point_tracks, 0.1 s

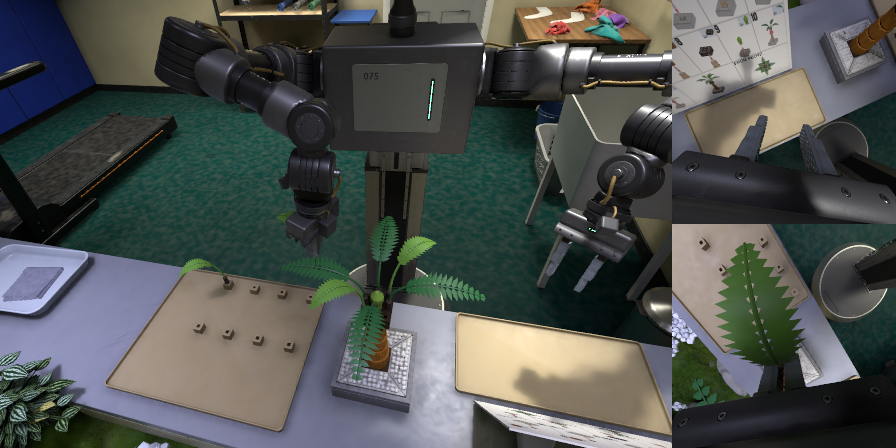R -47 55 772, -3 70 71, 58 -57 59, 4. L 442 102 703, -26 87 41, -65 -48 60, 43. Base. Camera 845, -7 -74 -66
0: (312.1, 207.4, 0.686)
1: (309.3, 252.8, 0.764)
2: (316.4, 245.7, 0.779)
10: (600.0, 221.4, 0.654)
11: (548.5, 267.0, 0.722)
12: (582.2, 285.5, 0.684)
base: (0.000, 0.000, 0.000)

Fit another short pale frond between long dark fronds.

0: (331.9, 201.4, 0.644)
1: (327.1, 247.6, 0.726)
2: (334.7, 242.4, 0.736)
10: (599.9, 221.3, 0.654)
11: (548.4, 266.8, 0.722)
12: (582.1, 285.4, 0.684)
